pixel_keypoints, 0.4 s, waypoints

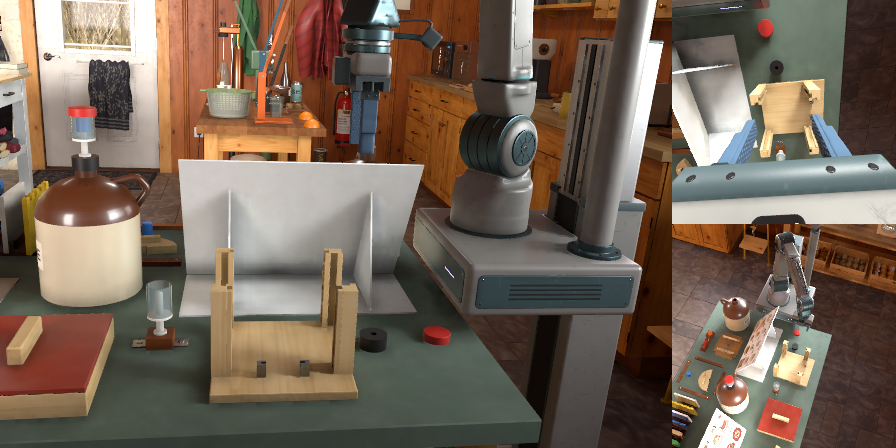R 36 -119 923, -5 96 29, 14 29 -95, 66. Base. Camera 487, 5 -96 -29

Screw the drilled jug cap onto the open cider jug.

R550391568537495562550521568 B500500500
